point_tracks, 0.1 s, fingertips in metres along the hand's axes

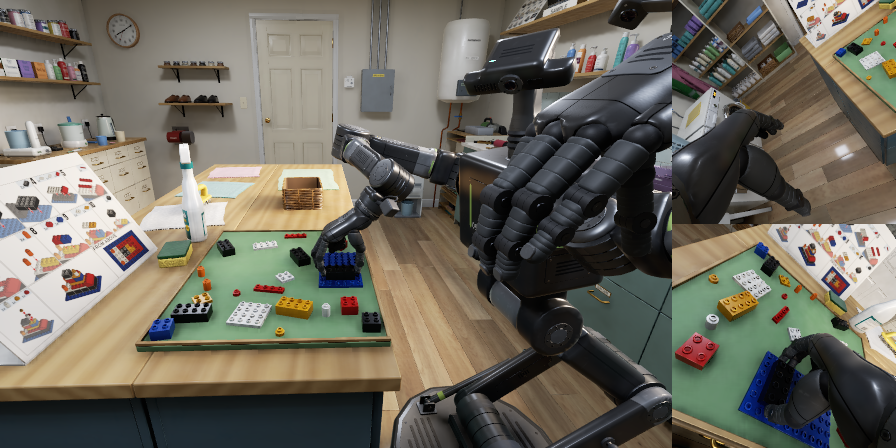R 8 98 733, -1 93 36, -100 0 -1, 58, tips 15 9 124, 24 82 125, 6 82 125, -10 43 56, -22 42 51. L 163 15 237, -1 93 35, 99 -3 11, 96, tips 15 12 123, 21 -106 124, 4 -106 125, -13 -107 122, -28 -104 102. Base. Camera 392, 1 -94 -35
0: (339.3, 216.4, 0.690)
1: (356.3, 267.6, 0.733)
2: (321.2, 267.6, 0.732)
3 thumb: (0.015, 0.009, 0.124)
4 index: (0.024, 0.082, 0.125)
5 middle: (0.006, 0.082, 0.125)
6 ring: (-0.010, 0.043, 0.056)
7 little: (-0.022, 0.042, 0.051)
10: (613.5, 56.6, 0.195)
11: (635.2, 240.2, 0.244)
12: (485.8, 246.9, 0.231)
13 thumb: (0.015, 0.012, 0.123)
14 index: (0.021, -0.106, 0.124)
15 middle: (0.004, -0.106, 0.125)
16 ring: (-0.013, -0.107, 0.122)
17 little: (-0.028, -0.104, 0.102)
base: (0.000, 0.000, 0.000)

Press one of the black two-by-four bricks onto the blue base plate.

0: (339.2, 216.8, 0.691)
1: (352.9, 268.0, 0.734)
2: (324.4, 268.0, 0.733)
3 thumb: (0.018, 0.043, 0.118)
4 index: (0.023, 0.064, 0.123)
5 middle: (0.006, 0.066, 0.121)
6 ring: (-0.010, 0.043, 0.055)
7 little: (-0.021, 0.041, 0.051)
10: (614.6, 56.4, 0.195)
11: (636.0, 240.3, 0.243)
12: (486.6, 246.7, 0.231)
